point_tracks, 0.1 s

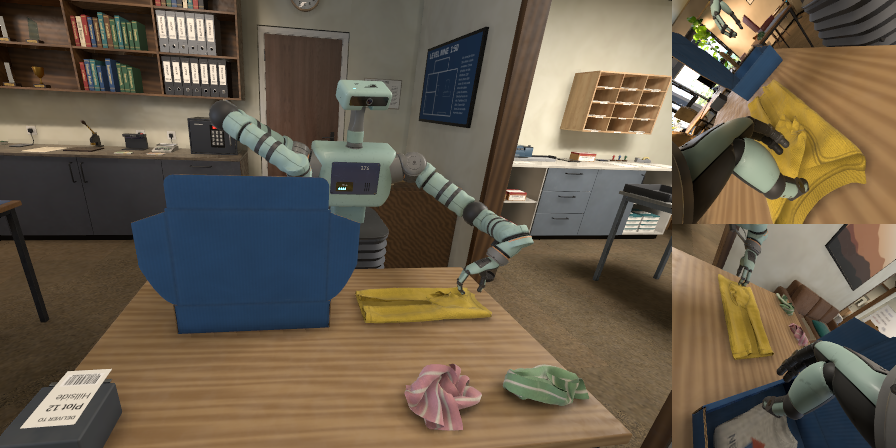R -48 21 984, -4 94 35, 68 28 -68, 32, tips 13 17 104, 18 62 105, 4 62 105. L 416 202 993, -5 94 35, 99 0 14, 46, tips 13 -10 104, 18 -68 105, 3 -68 105. Base. Camera 566, 5 -94 -35
0: (320.3, 191.7, 0.942)
1: (314.1, 227.3, 1.002)
2: (325.0, 232.3, 0.966)
3: (0.013, 0.017, 0.104)
4: (0.018, 0.062, 0.105)
5: (0.004, 0.062, 0.105)
10: (477.6, 253.4, 0.951)
11: (479.6, 288.1, 0.998)
12: (459.8, 288.7, 0.989)
13: (0.013, -0.010, 0.104)
14: (0.018, -0.068, 0.105)
15: (0.003, -0.068, 0.105)
base: (0.000, 0.000, 0.000)

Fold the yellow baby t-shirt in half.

0: (320.5, 191.8, 0.942)
1: (314.2, 227.3, 1.001)
2: (325.1, 232.4, 0.966)
3: (0.013, 0.017, 0.105)
10: (477.9, 253.9, 0.952)
11: (479.8, 288.6, 0.998)
12: (459.9, 289.2, 0.989)
14: (0.018, -0.069, 0.105)
